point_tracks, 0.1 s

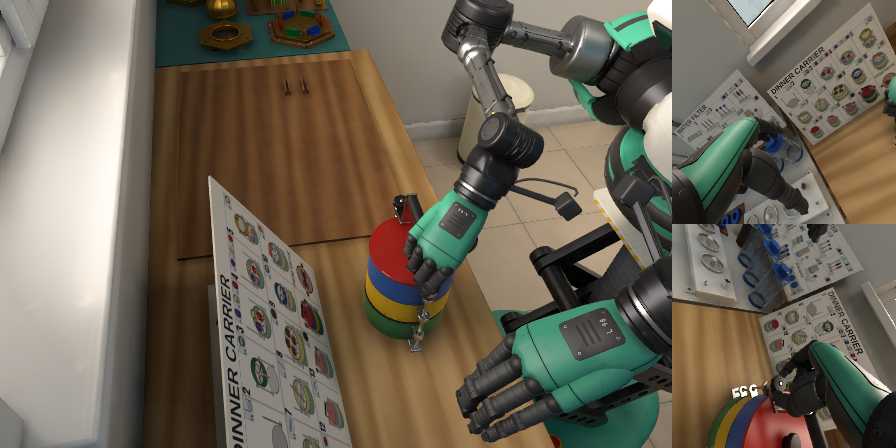R 137 81 762, -16 59 79, -59 59 -55, 10, tips 14 29 124, 16 65 126, 7 44 70, -9 40 63, -22 39 57. L 183 158 520, -2 67 74, 98 -12 14, 96, tips 15 12 123, 21 -106 124, 4 -106 125, -13 -107 122, -28 -104 102. Base. Camera 802, 2 -67 -74
0: (460.6, 231.1, 0.667)
1: (436.8, 273.3, 0.770)
2: (426.4, 287.0, 0.754)
3: (0.014, 0.029, 0.124)
4: (0.016, 0.065, 0.126)
5: (0.007, 0.044, 0.070)
6: (-0.009, 0.040, 0.063)
7: (-0.022, 0.039, 0.057)
10: (566.8, 319.8, 0.431)
11: (579.5, 377.0, 0.528)
12: (467.3, 396.3, 0.512)
13: (0.015, 0.012, 0.123)
14: (0.021, -0.106, 0.124)
15: (0.004, -0.106, 0.125)
16: (-0.013, -0.107, 0.122)
17: (-0.028, -0.104, 0.102)
base: (0.000, 0.000, 0.000)

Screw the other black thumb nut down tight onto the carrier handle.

0: (460.8, 231.1, 0.667)
1: (437.4, 272.7, 0.771)
2: (425.9, 287.7, 0.752)
3: (0.017, 0.025, 0.124)
4: (0.015, 0.068, 0.126)
6: (-0.009, 0.040, 0.062)
7: (-0.021, 0.039, 0.057)
10: (567.0, 319.5, 0.431)
11: (579.6, 376.9, 0.528)
12: (467.5, 396.0, 0.512)
